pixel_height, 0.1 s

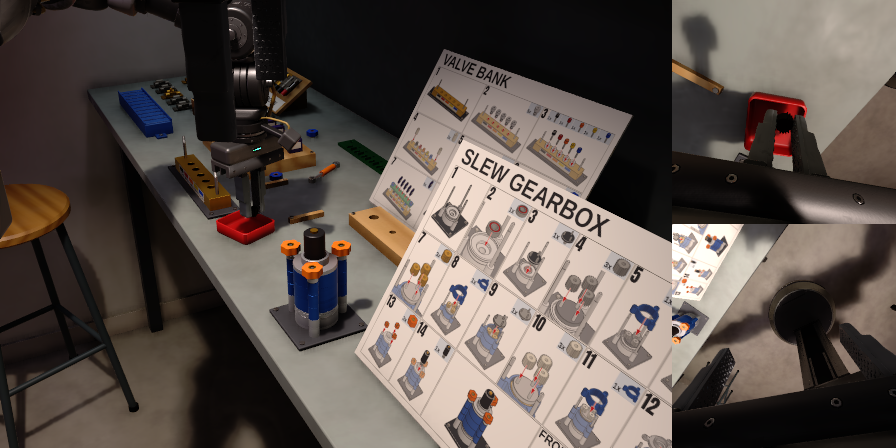R -56 123 424, 0 100 0, -16 0 -99, 110. L -145 506 1053, 0 100 0, -71 0 -71, 17. Camera 567, -1 46 89, 100 1 0

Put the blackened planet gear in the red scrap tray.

R246085444 L243197064500495500496
